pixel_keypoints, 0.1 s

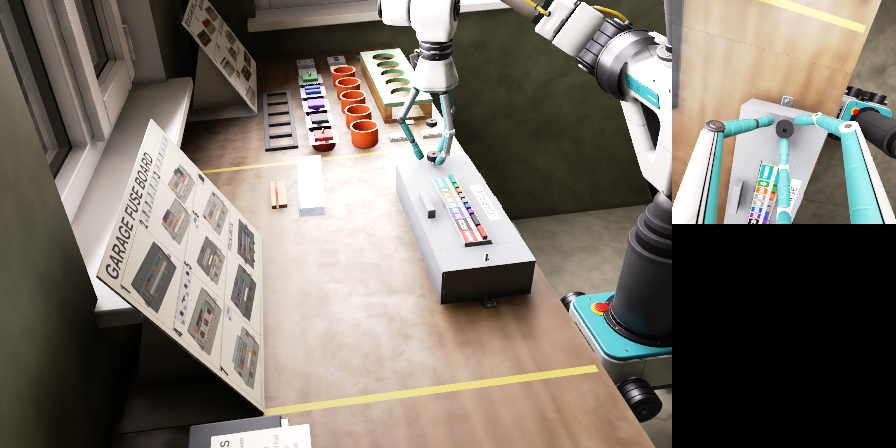R 196 -140 1225, 7 83 56, 99 3 -17, 36, tips 0 -24 200, 21 12 199, -20 12 199. Base. Camera 666, -6 -83 -56

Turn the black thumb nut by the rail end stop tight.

R598312499583401487608389512t500500500i500500500m500501500 B500500500
